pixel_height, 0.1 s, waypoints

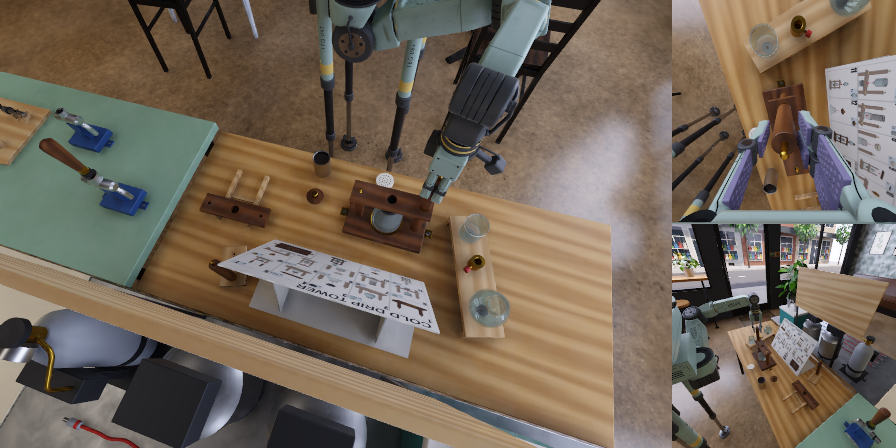R 189 589 331, 0 100 0, -49 0 -87, 35. Base. Camera 843, -3 92 39, 100 3 0

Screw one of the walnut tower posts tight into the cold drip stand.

R435184255500466500500 B500500500
